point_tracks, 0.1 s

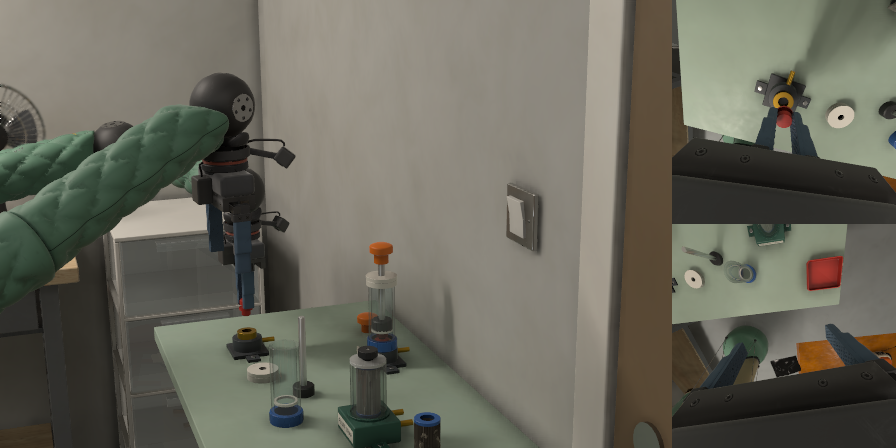R -150 41 1457, 2 97 25, 40 22 -89, 110. L -169 142 1938, 2 97 25, 40 22 -89, 20. Camera 724, -2 -97 -25
0: (224.3, 168.3, 1.427)
1: (214.4, 241.2, 1.514)
2: (243.2, 264.1, 1.399)
10: (241.9, 236.9, 1.908)
11: (248.3, 302.0, 1.921)
12: (241.3, 295.9, 1.956)

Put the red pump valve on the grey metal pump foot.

0: (224.2, 168.3, 1.427)
1: (214.4, 241.3, 1.514)
2: (243.2, 264.1, 1.399)
10: (242.1, 248.0, 1.914)
11: (246.7, 311.2, 1.935)
12: (243.2, 308.1, 1.953)
